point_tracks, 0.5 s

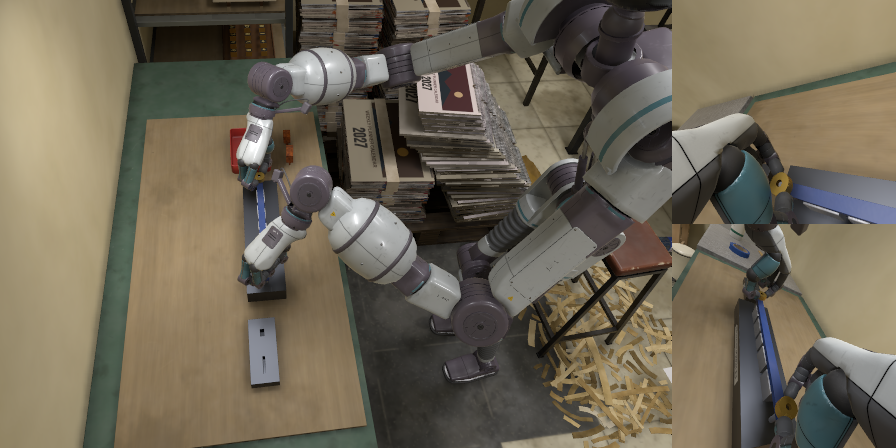R -202 -115 1377, -8 61 79, -41 70 -58, 12, tips 24 34 134, 26 80 136, 9 54 93. L -159 115 1208, -7 60 79, 67 -56 49, 12, tips 24 -34 133, 26 -78 134, 9 -54 91. Camera 1126, 6 -60 -80
0: (254.6, 144.8, 1.283)
1: (259.7, 174.5, 1.387)
2: (253.5, 182.6, 1.368)
3: (0.024, 0.034, 0.134)
4: (0.026, 0.080, 0.136)
5: (0.009, 0.054, 0.093)
10: (263.1, 243.5, 1.112)
11: (270.0, 269.5, 1.215)
12: (259.8, 278.0, 1.200)
13: (0.024, -0.034, 0.133)
14: (0.026, -0.078, 0.134)
15: (0.009, -0.054, 0.091)

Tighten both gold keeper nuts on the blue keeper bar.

0: (254.6, 144.5, 1.284)
1: (260.8, 177.3, 1.381)
2: (253.3, 178.9, 1.376)
3: (0.026, 0.050, 0.127)
4: (0.028, 0.062, 0.128)
5: (0.009, 0.054, 0.085)
10: (261.9, 243.7, 1.112)
11: (268.5, 273.9, 1.209)
12: (259.6, 273.9, 1.207)
13: (0.025, -0.051, 0.126)
14: (0.028, -0.064, 0.128)
15: (0.009, -0.054, 0.083)
